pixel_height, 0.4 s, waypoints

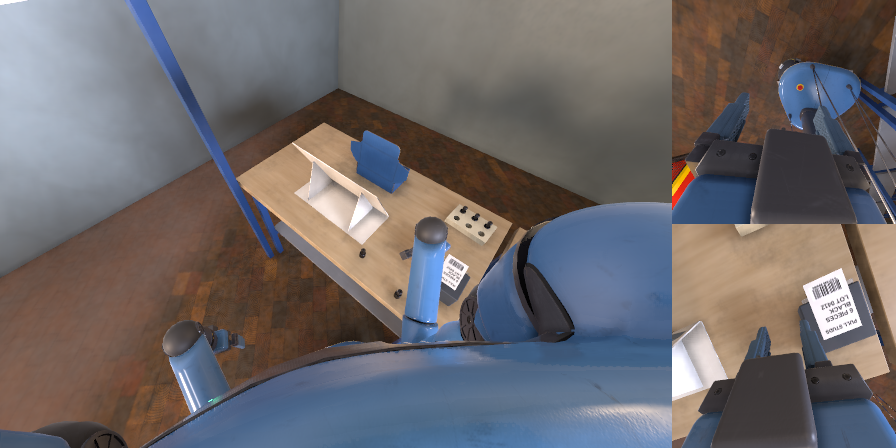R 326 683 368, 39 88 28, 58 0 -81, 44. L -340 790 74, 0 100 0, 96 0 29, 94. Base. Head -17 56. Camera 839, 0 83 56, 100 0 0

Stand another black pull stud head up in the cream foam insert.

R403282100499515501500 L223348049 B500500500 E501500
